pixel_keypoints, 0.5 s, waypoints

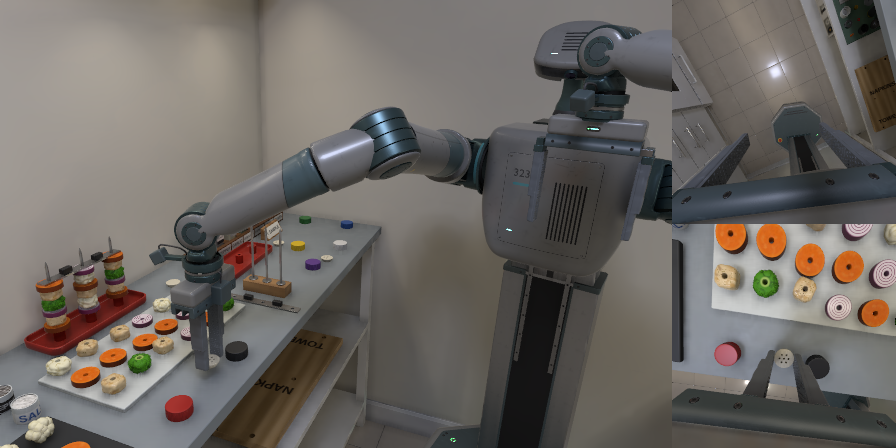R -237 248 876, -3 95 32, 35 -30 89, 35. L 391 -3 756, -2 94 33, -80 -21 56, 128. Base. Camera 563, 2 -95 -32

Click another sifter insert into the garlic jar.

R377509670373591670386579657 L753386501
